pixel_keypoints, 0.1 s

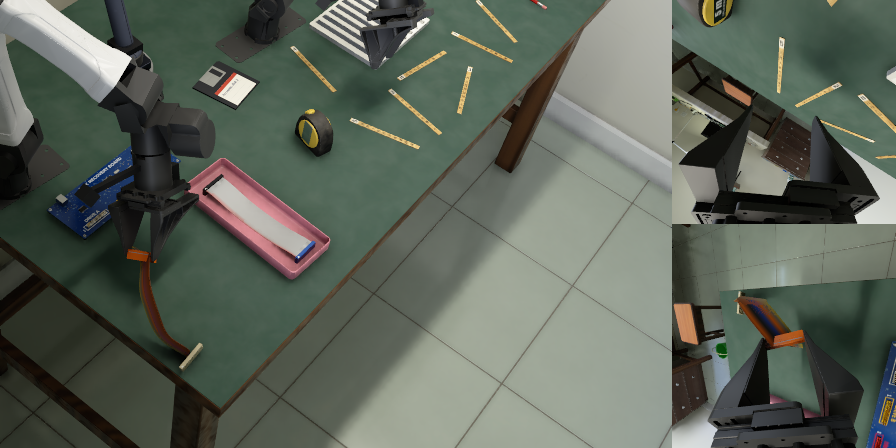R -294 39 1489, 0 92 38, -90 -17 40, 47. L 82 -305 1813, 19 92 35, 37 -40 84, 75. Camera 1337, 17 -60 -78

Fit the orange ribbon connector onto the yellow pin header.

R301413497322531496295520498
